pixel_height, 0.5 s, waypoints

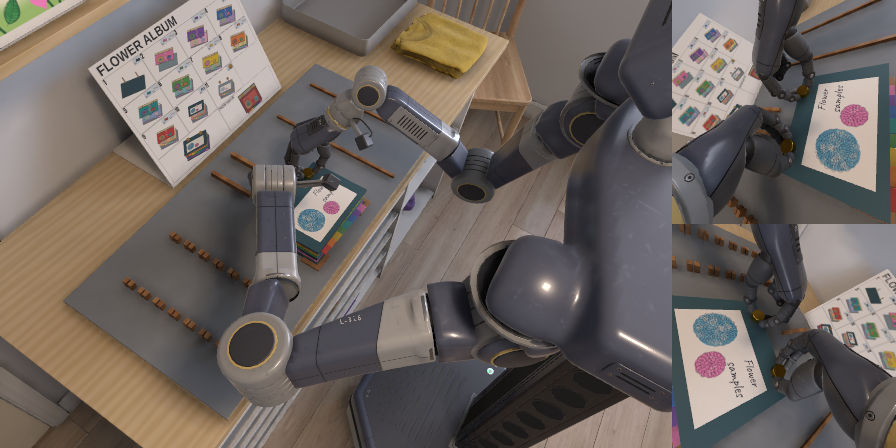R 1 856 717, -1 100 0, -98 -1 -19, 17, tips 15 30 124, 24 63 125, 6 61 125, -10 41 57, -22 41 52. L -57 858 620, 0 100 -2, 16 -1 -99, 17, tips 14 -31 123, 24 -64 125, 6 -63 126, -9 -41 58, -21 -40 53. Base. Camera 941, 6 83 56, 100 -7 0

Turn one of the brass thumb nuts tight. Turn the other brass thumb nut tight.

R307169085500591499486t502514496i498494498m500496498r500501499l500500500 L278204084501591499485t503489497i499508498m500508497r500500500l500498498 B500500500
